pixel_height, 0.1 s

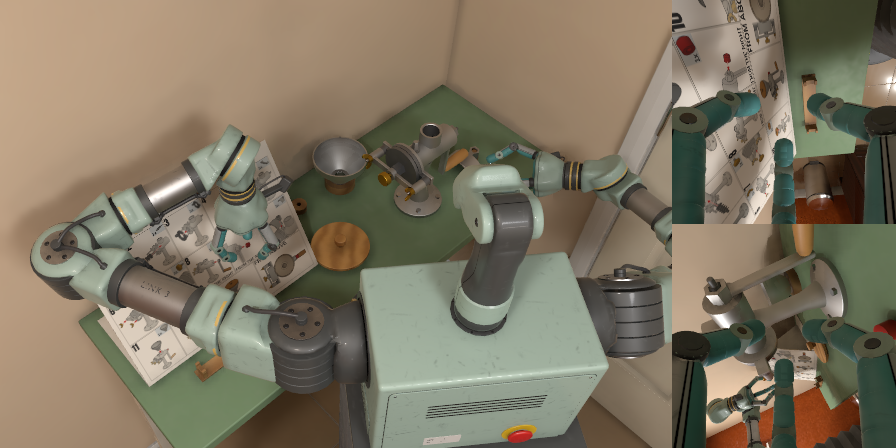R 336 1111 1012, -91 27 31, -7 64 -77, 36, tips 0 -26 147, 22 13 147, -22 13 147. L -158 1017 743, 0 100 -1, 90 -1 -43, 45, tips 0 30 146, 26 -15 147, -26 -15 147. Base. Camera 1227, 0 79 62, 100 0 0

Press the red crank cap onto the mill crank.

R494183101519499482501t500500500i501501500m500501500 L246246210500500500501t500500500i500500500m501500500 B500500500
